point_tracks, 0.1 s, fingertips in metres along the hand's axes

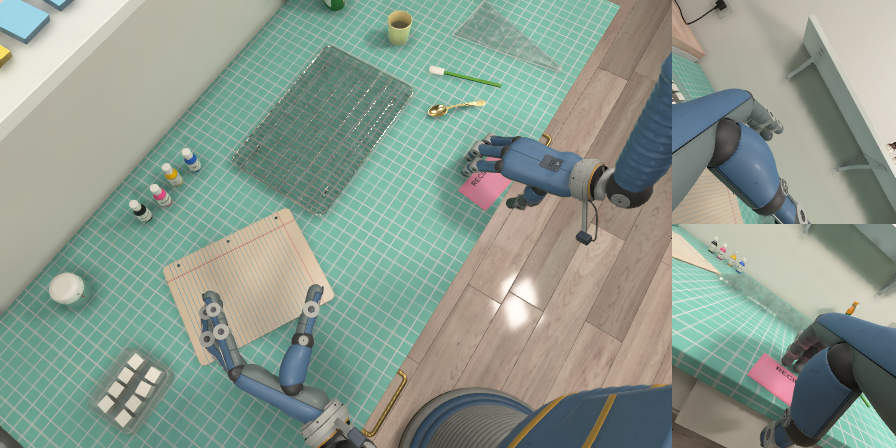R 383 -95 1230, -23 15 96, -79 -61 -9, 112, tips 26 6 198, 37 144 199, 7 144 199, -22 144 194. L -129 135 890, -7 -96 27, 100 -7 2, 154, tips 26 17 196, 37 -167 199, 7 -168 200, -22 -169 194. Camera 2073, -4 -37 -93
0: (519.9, 172.0, 1.115)
1: (511.7, 200.6, 1.236)
2: (470.8, 167.5, 1.224)
3 thumb: (0.026, 0.006, 0.198)
4 index: (0.037, 0.144, 0.199)
5 middle: (0.007, 0.144, 0.199)
6 ring: (-0.022, 0.144, 0.194)
10: (264.8, 369.6, 0.857)
11: (311.3, 295.7, 0.892)
12: (213.2, 302.8, 0.887)
13 thumb: (0.026, 0.017, 0.196)
14 index: (0.037, -0.167, 0.199)
15 middle: (0.007, -0.168, 0.200)
16 ring: (-0.022, -0.169, 0.194)

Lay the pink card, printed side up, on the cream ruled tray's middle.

0: (520.0, 173.7, 1.118)
1: (511.8, 202.0, 1.239)
2: (471.0, 169.2, 1.227)
4 index: (0.037, 0.143, 0.199)
10: (264.7, 369.9, 0.857)
11: (311.3, 296.0, 0.891)
12: (213.1, 303.1, 0.887)
